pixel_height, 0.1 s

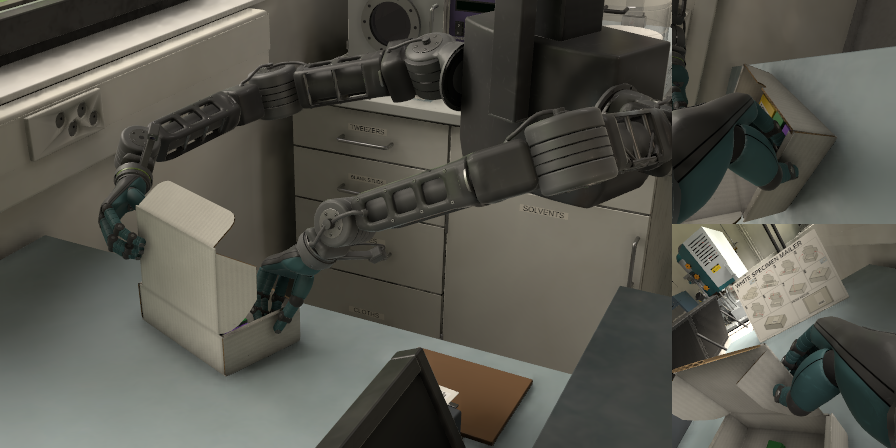R -311 703 1404, 61 43 -67, -74 0 -67, 7, tips 15 39 121, 20 61 123, 4 61 123, -13 62 122. L -105 806 1321, -34 88 -32, 56 -8 -82, 4, tips 16 -34 124, 22 -54 126, 4 -52 124, -12 -50 122. Base. Camera 859, 0 43 90, 100 1 0

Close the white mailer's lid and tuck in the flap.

R145236156500500500519t500487502i500511501m500509501r500510499 L275321051500500499504t500503500i499497500m500497500r500497500 B500500500
